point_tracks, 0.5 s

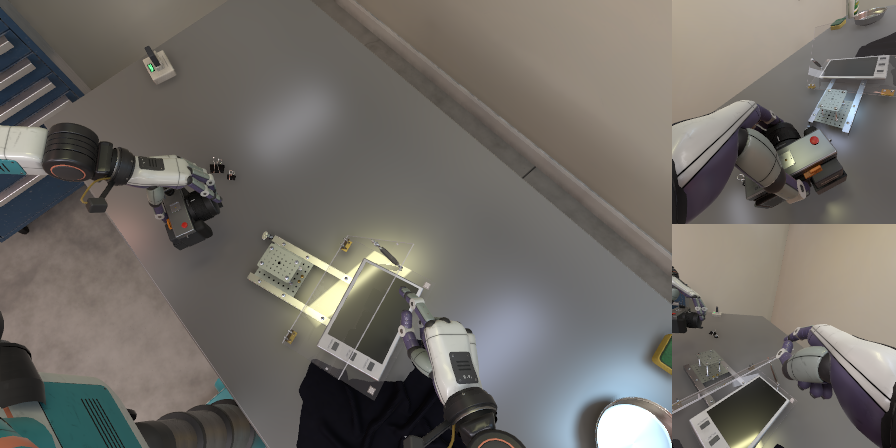R 108 164 659, -38 -3 93, 10 -99 1, 0, tips 33 78 94, 29 110 115, 5 29 74, -8 26 69, -19 29 65. L -280 -33 839, 18 57 80, -92 39 -7, 87, tips 15 4 123, 22 -101 120, 4 -95 123, -12 -96 120, -28 -95 102. Camera 886, -8 -36 -93
0: (456.3, 356.5, 0.548)
1: (405.3, 337.8, 0.659)
2: (406.7, 324.7, 0.660)
3: (0.033, 0.078, 0.094)
4: (0.029, 0.110, 0.115)
5: (0.005, 0.029, 0.074)
6: (-0.008, 0.026, 0.069)
7: (-0.019, 0.029, 0.065)
10: (158.2, 163.6, 0.742)
11: (163.6, 216.7, 0.835)
12: (215.7, 195.1, 0.843)
13: (0.015, 0.004, 0.123)
14: (0.022, -0.101, 0.120)
15: (0.004, -0.095, 0.123)
16: (-0.012, -0.096, 0.120)
17: (-0.028, -0.095, 0.102)

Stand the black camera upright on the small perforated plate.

0: (456.3, 356.6, 0.549)
1: (405.3, 337.9, 0.660)
2: (406.7, 324.8, 0.660)
6: (-0.009, 0.026, 0.069)
7: (-0.019, 0.029, 0.064)
10: (199.5, 179.0, 0.713)
11: (197.2, 224.0, 0.812)
12: (245.5, 220.9, 0.806)
13: (0.017, -0.044, 0.116)
14: (0.021, -0.082, 0.124)
15: (0.004, -0.081, 0.123)
16: (-0.013, -0.090, 0.120)
